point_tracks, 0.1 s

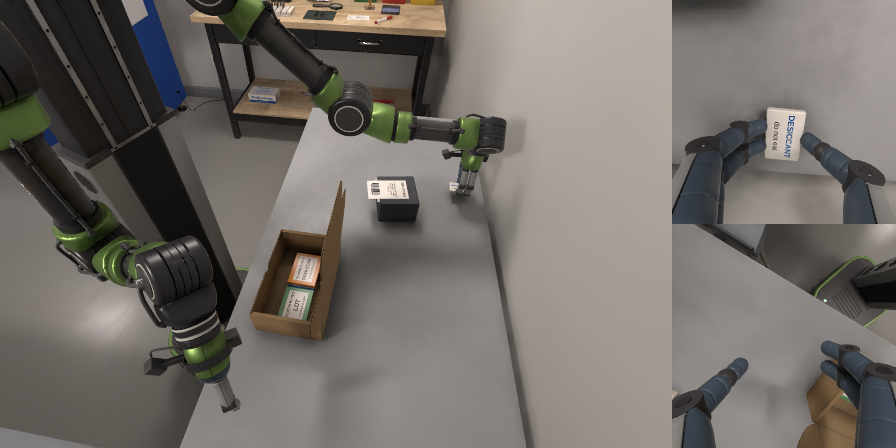R -184 256 579, 0 66 75, -42 -68 60, 79, tips 0 -48 145, 12 48 147, -12 47 147. L 382 -116 1048, -2 67 74, 17 -73 66, 35, tips 0 26 145, 12 -26 146, -12 -26 146. Base. Camera 753, 0 -66 -75
0: (206.1, 346.7, 0.489)
1: (233.2, 403.3, 0.549)
2: (219.7, 348.0, 0.608)
3: (0.000, -0.048, 0.145)
4: (0.012, 0.048, 0.147)
5: (-0.012, 0.047, 0.147)
10: (472.2, 152.8, 0.959)
11: (459.2, 179.3, 1.066)
12: (460.5, 191.0, 1.030)
13: (0.000, 0.026, 0.145)
14: (0.012, -0.026, 0.146)
15: (-0.012, -0.026, 0.146)
base: (0.000, 0.000, 0.000)

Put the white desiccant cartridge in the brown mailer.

0: (205.5, 346.8, 0.489)
1: (232.8, 403.5, 0.549)
2: (219.3, 347.9, 0.608)
3: (0.000, -0.049, 0.145)
4: (0.012, 0.048, 0.146)
10: (479.4, 146.6, 0.902)
11: (462.5, 179.0, 0.999)
12: (462.9, 186.9, 0.970)
13: (0.000, 0.012, 0.141)
14: (0.012, -0.015, 0.143)
15: (-0.012, -0.014, 0.143)
